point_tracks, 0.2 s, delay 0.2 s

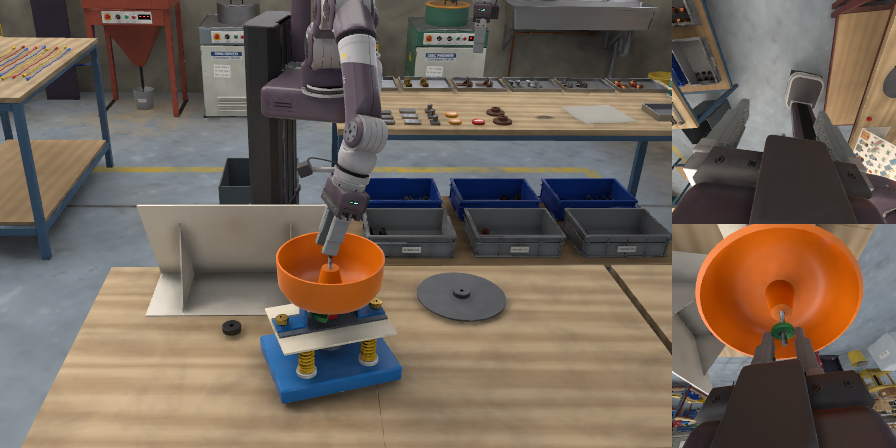R -16 38 1319, -31 89 33, 32 42 -85, 31. L 421 -527 2037, -2 89 45, -22 43 -87, 94. Base. Camera 914, 2 -89 -45
0: (346.5, 185.5, 1.279)
1: (322.6, 236.8, 1.340)
2: (330.8, 248.8, 1.297)
10: (482.6, 1.6, 1.983)
11: (477.1, 48.0, 1.988)
12: (478.8, 40.0, 2.087)
base: (0.000, 0.000, 0.000)

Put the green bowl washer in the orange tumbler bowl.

0: (345.9, 201.1, 1.294)
1: (323.0, 252.4, 1.351)
2: (329.5, 262.3, 1.316)
10: (482.5, 1.6, 1.983)
11: (477.1, 48.0, 1.987)
12: (478.8, 40.0, 2.086)
